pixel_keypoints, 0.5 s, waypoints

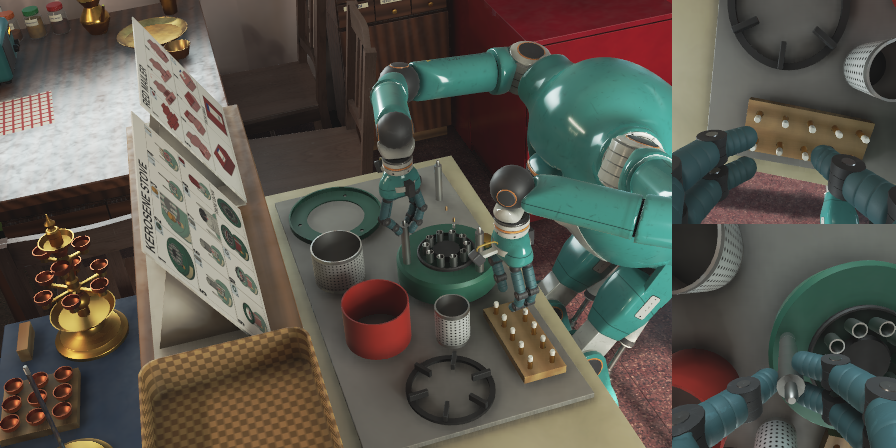R 139 6 1767, 11 79 60, 84 -39 37, 8, tips 0 -11 145, 12 13 146, -12 14 146. L 315 125 1528, 11 79 60, -39 -52 76, 35, tips 0 27 145, 12 -26 146, -12 -26 147. Base. Camera 1245, -11 -79 -60

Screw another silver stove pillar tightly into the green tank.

R561431500560502505570502496t500515492i500487495m500488495 L673524500663588501682616499t500500500i500500500m500500500 B500500500
